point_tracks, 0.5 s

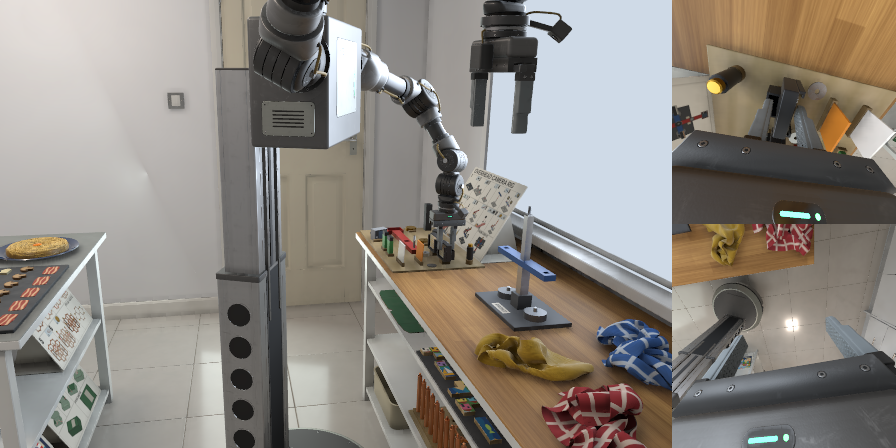R 247 -156 860, -1 97 26, 26 25 -93, 110. L 370 73 1889, -1 97 26, -98 4 -17, 31. Base. Camera 629, 0 -97 -26
0: (502.5, 38.6, 0.829)
1: (475.0, 117.7, 0.921)
2: (520.4, 124.5, 0.800)
10: (446.9, 210.0, 1.858)
11: (437.6, 245.0, 1.885)
12: (452.2, 244.3, 1.893)
base: (0.000, 0.000, 0.000)

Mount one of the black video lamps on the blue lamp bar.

0: (502.1, 38.5, 0.829)
1: (474.6, 117.7, 0.920)
2: (519.9, 124.6, 0.799)
10: (446.6, 210.0, 1.857)
11: (438.4, 245.0, 1.885)
12: (451.0, 244.3, 1.892)
